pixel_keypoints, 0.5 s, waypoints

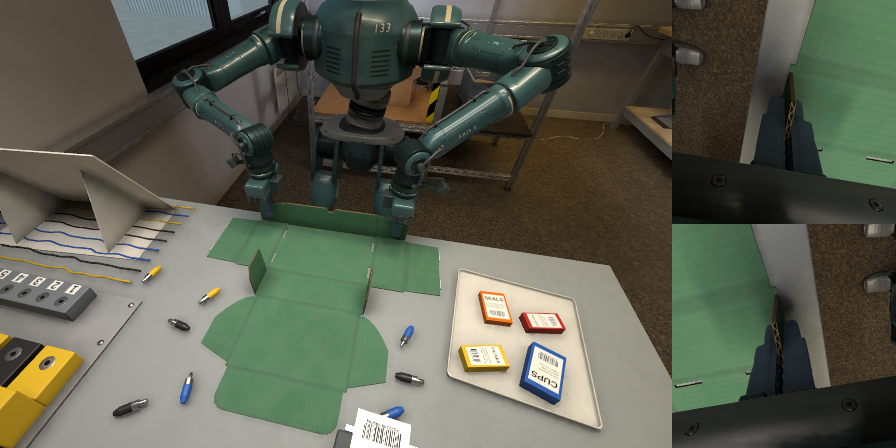R -178 -33 838, 1 74 67, 22 -65 72, 2. L 153 16 789, -3 74 67, -21 65 -73, 2. Base. Camera 581, 0 -74 -68

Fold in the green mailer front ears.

R425431482433490487433486481 L564458481556518487558513478 B500500500
